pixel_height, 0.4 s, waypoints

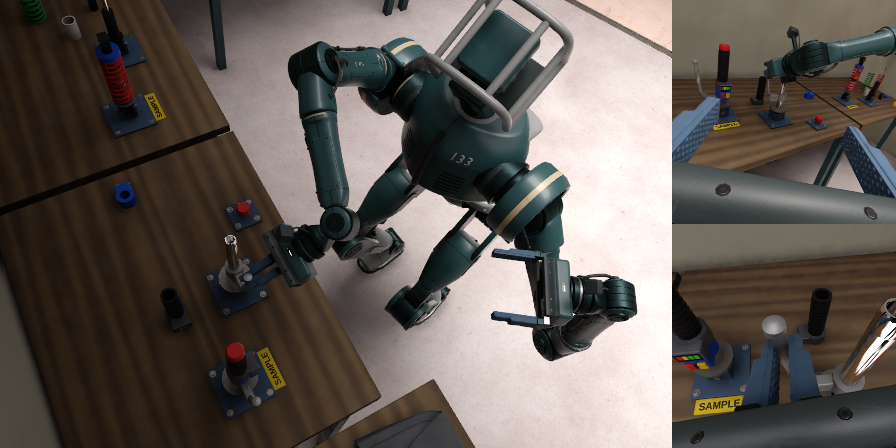R -61 1023 407, -78 51 -36, -50 -15 85, 10. L 387 924 380, -99 7 13, 13 0 99, 110. Base. Camera 1227, 9 88 46, 99 -10 0

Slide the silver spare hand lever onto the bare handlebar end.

R248286173500500500490 L498283303 B500500500
